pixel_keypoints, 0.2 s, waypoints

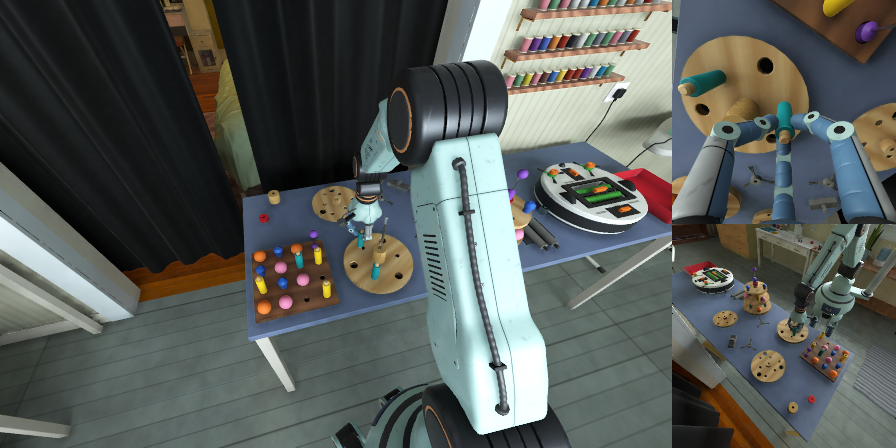R 81 29 836, 0 67 74, -22 -72 65, 17, tips 0 -16 146, 15 9 146, -14 8 147. Base. Camera 745, 0 -67 -74

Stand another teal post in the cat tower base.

R531469507529514512527506501t500508496i489494494m512495493 B500500500
